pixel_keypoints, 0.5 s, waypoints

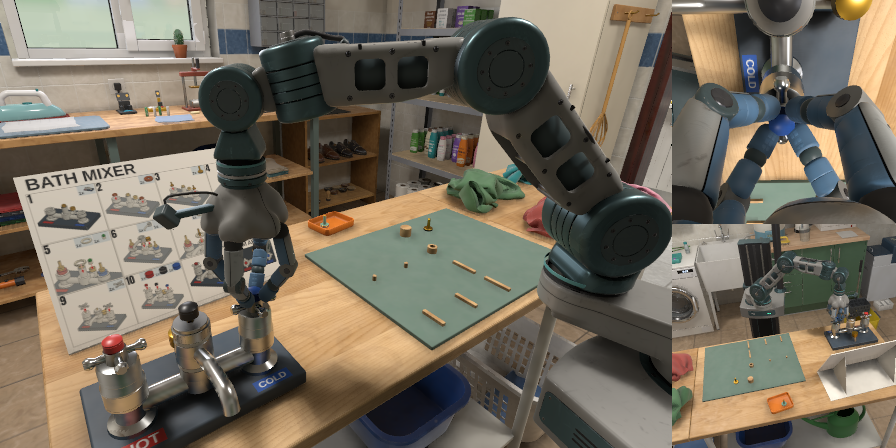R -119 92 575, -2 91 42, 15 -41 90, 16, tips 0 -18 157, 15 0 157, 0 17 157, -20 0 157. Base. Camera 478, 2 -91 -41

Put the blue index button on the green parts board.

R438434522440558533443547507t500511495i484500491m500483491r516500492 B500500500
